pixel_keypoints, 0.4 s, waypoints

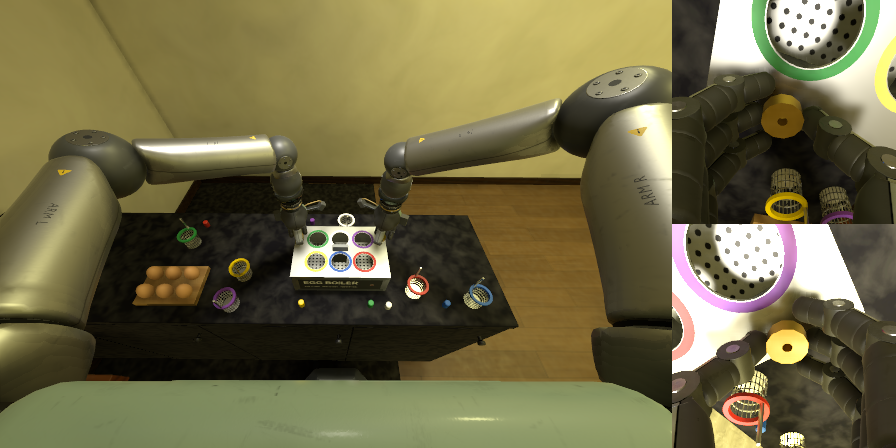R 149 43 731, 1 62 79, 46 -70 54, 23, tips 0 -19 144, 23 15 145, 0 21 147, -23 15 145. L -122 40 733, 0 63 78, 25 75 -61, 23, tips 0 20 144, 23 -15 146, 0 -21 147, -23 -15 146. Base. Head 0 52. Camera 1613, 0 -62 -79

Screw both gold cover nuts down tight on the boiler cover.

R551482500542522506547514493t500503499i500502500m500493498r500502500 L457480499461522505462511493t500496499i500500499m500508498r500500499 B500500500 E500500
